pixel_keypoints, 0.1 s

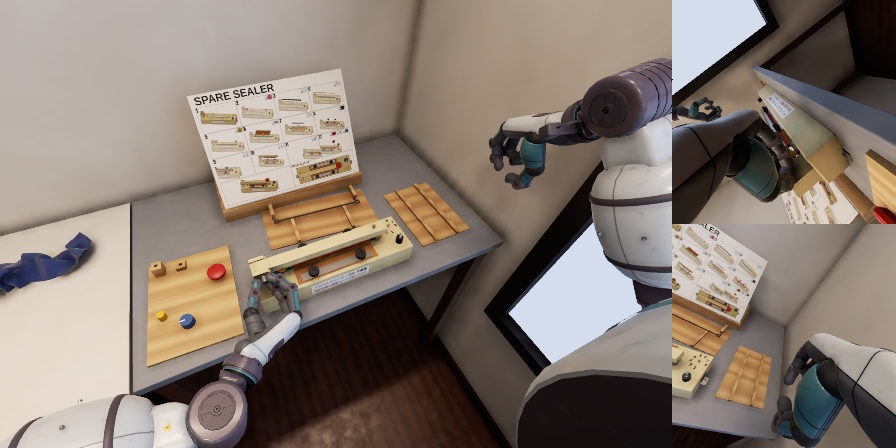R 351 -101 646, 1 66 75, -17 -74 65, 10, tips 24 37 133, 26 80 136, 9 55 92. L -149 130 654, -36 -70 62, -92 15 -36, 7, tips 21 -43 153, 33 -69 155, 8 -71 154. Base. Head -24 48. Camera 1497, 0 -66 -75

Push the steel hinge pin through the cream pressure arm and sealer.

R693349500t500500500i500500500m500500500 L443669500421592498436588502t500502499i500497500m500496500 B500500500
